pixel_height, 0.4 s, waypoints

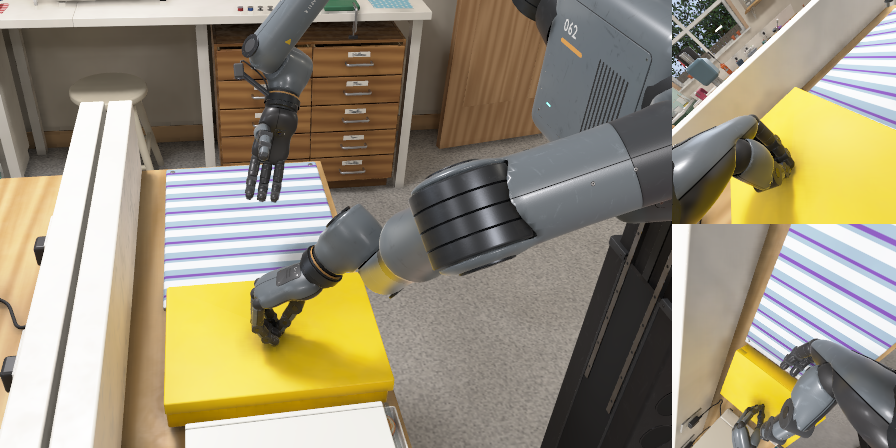R -105 653 1049, -3 14 -99, -18 97 14, 76, tips 17 0 124, 28 93 125, 6 93 125, -17 93 121. L -55 768 792, -1 100 1, 100 1 1, 0, tips 15 -46 121, 24 -50 124, 6 -50 124, -13 -52 121. Camera 834, 3 58 81, 100 -4 0

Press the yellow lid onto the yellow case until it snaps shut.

R258173181500500500499t500500500i500500500m500499500r500500500 L280321076500500498500t504492495i500500498m500495499r499489501
